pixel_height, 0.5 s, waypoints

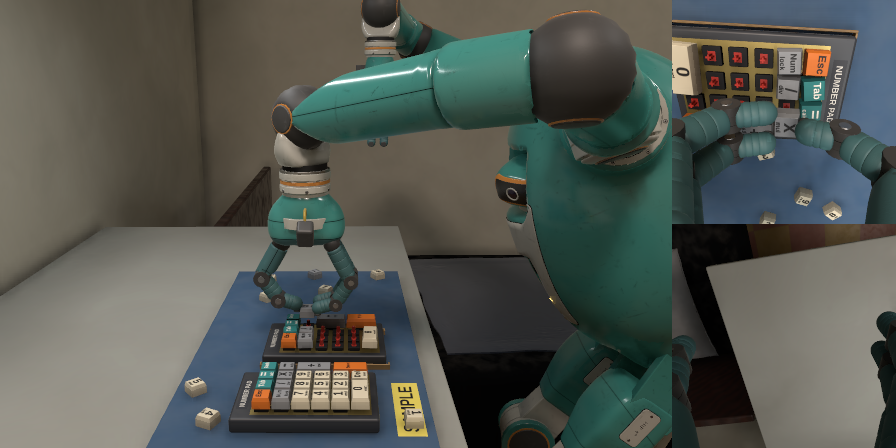R 84 128 1202, 0 100 0, -12 0 -99, 126, tips 0 -75 146, 12 74 147, -12 74 147. L -36 289 697, 1 100 -1, -100 1 2, 11, tips 0 16 130, 12 -12 131, -12 -12 131. Camera 349, 0 25 97, 100 1 0

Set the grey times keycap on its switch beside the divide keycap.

R378133221 L308321044500500500489t500498499i500503498m500503499
